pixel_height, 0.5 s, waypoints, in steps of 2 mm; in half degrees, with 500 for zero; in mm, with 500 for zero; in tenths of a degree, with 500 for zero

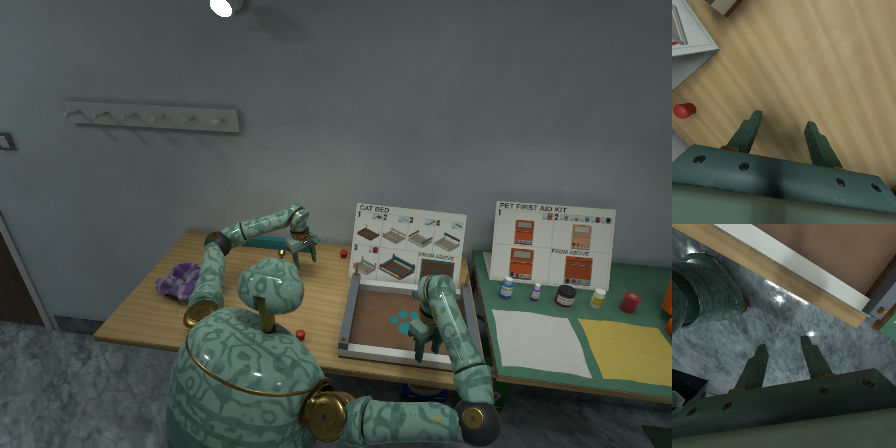R 244 856 782, 0 100 -1, 86 0 51, 46. L -112 939 1306, 13 99 2, -84 12 -53, 60. Base. Camera 1834, 0 51 86, 100 0 0

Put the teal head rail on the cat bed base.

R426352489500500500499 L278240446518440492500 B500500500
